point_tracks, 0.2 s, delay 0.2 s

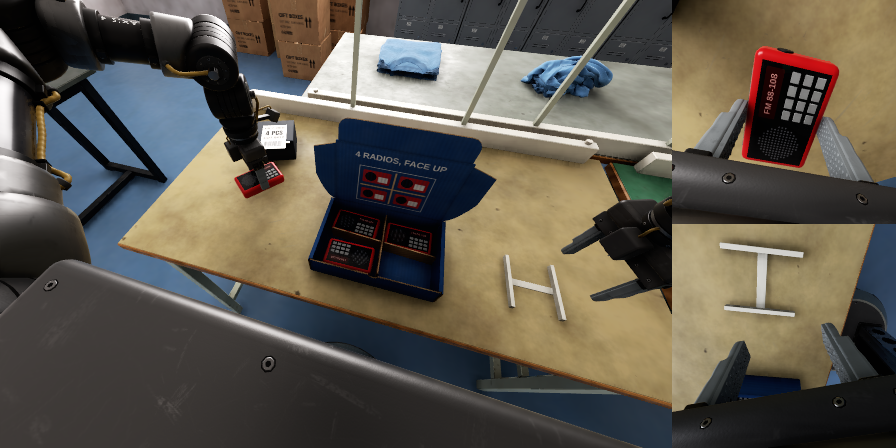R 414 77 401, -1 55 83, 6 83 -55, 72. L -204 -128 637, -1 55 84, 56 70 -45, 70. Base. Head 17 56. Camera 547, 0 -56 -83
0: (670.1, 231.9, 0.301)
1: (569.8, 245.5, 0.427)
2: (604.7, 297.8, 0.376)
10: (243.0, 135.2, 0.537)
11: (264.4, 184.8, 0.617)
12: (250.3, 164.1, 0.657)
base: (0.000, 0.000, 0.000)
head: (0.291, 0.978)

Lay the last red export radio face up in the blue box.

0: (670.2, 231.9, 0.301)
1: (569.9, 245.4, 0.427)
2: (604.8, 297.8, 0.376)
10: (252.3, 135.8, 0.448)
11: (280.1, 187.6, 0.540)
12: (249.4, 173.6, 0.557)
